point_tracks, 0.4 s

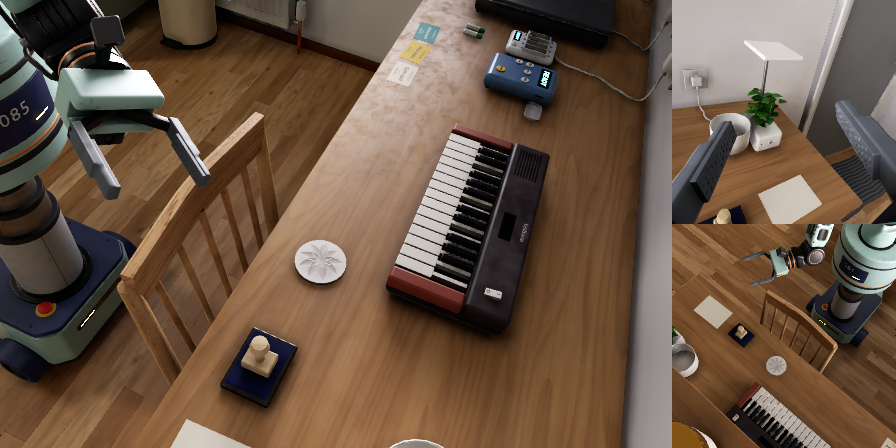R -166 -42 499, 55 76 -35, -69 17 -71, 80. Camera 758, 10 -62 -78
0: (103.8, 90.9, 0.542)
1: (202.1, 171.6, 0.535)
2: (102.3, 184.0, 0.464)

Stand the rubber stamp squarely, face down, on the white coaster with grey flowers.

0: (114.3, 101.1, 0.549)
1: (211.2, 183.2, 0.547)
2: (116.1, 199.1, 0.476)
